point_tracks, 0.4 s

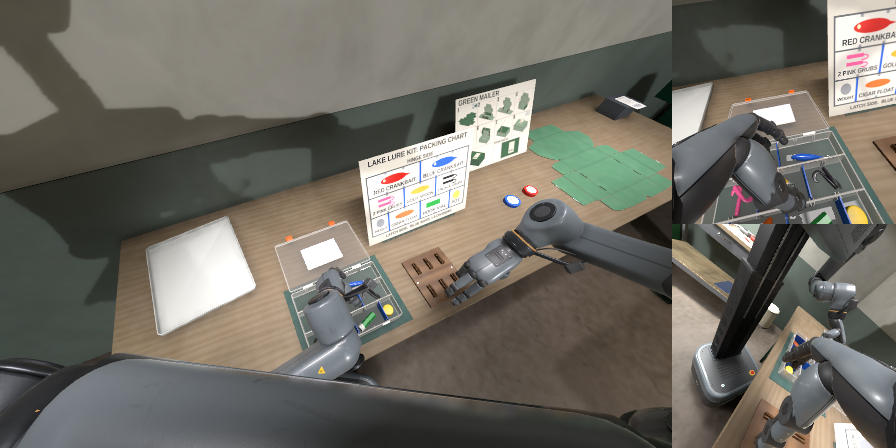R 332 157 594, -5 62 78, -91 29 -29, 96, tips 17 -13 122, 29 105 124, 6 107 125, -13 40 66. L 33 175 646, 47 44 77, 53 56 -64, 48, tips 17 -3 124, 28 -90 125, 6 -43 75, -13 -40 67. Base. Head 6 54. Camera 729, 0 -59 -81
0: (498.6, 262.6, 0.501)
1: (487.5, 278.4, 0.611)
2: (452.2, 295.9, 0.577)
3: (0.017, -0.013, 0.122)
4: (0.029, 0.105, 0.124)
5: (0.006, 0.107, 0.125)
6: (-0.013, 0.040, 0.066)
10: (324.7, 276.7, 0.554)
11: (354.6, 298.2, 0.624)
12: (340.4, 279.7, 0.667)
13: (0.017, -0.003, 0.124)
14: (0.028, -0.090, 0.125)
15: (0.006, -0.043, 0.075)
16: (-0.013, -0.040, 0.067)
base: (0.000, 0.000, 0.000)
head: (0.105, 0.946)

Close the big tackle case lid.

0: (498.3, 262.3, 0.501)
1: (487.2, 278.2, 0.612)
2: (452.0, 295.6, 0.578)
4: (0.030, 0.106, 0.123)
10: (311.9, 231.4, 0.623)
11: (335.2, 262.7, 0.680)
12: (329.5, 252.0, 0.717)
13: (0.017, -0.014, 0.124)
14: (0.026, -0.078, 0.125)
